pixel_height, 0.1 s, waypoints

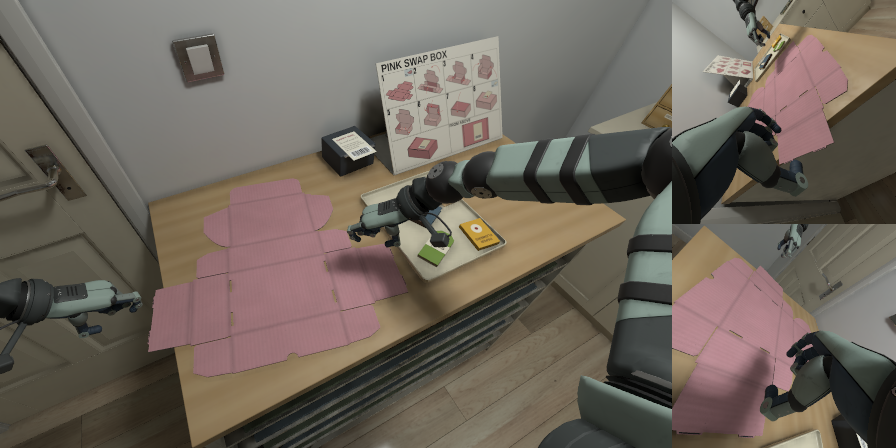R 74 536 413, -8 100 0, -99 -8 13, 31, tips 13 9 91, 13 69 91, 5 37 62, -8 34 55. L -382 549 253, 7 100 3, -82 7 -57, 31, tips 13 -10 91, 13 -70 91, 5 -37 62, -8 -34 56. Base. Head -14 49. Camera 636, 0 75 66, 100 0 0

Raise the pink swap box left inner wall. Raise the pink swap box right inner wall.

R386251072500482500500t500501500i500500500m500500499r500500500 L135315065501518500501t500500500i500500500m500500500r500500500 B500501500 E505500
